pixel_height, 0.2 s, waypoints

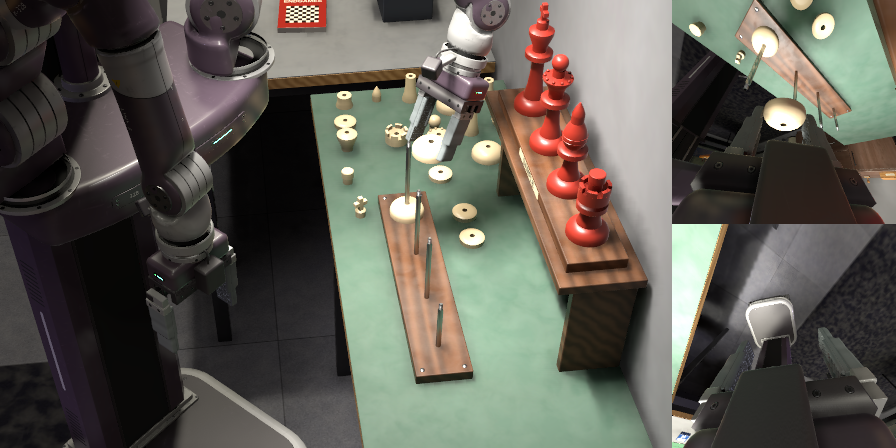R -197 961 910, 0 100 0, -64 0 -77, 94. L 125 957 1263, -32 91 -26, 65 1 -76, 57. Base. Camera 1163, -1 66 75, 100 2 0

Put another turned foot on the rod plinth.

R197315202 L435158189498492499494 B500500500
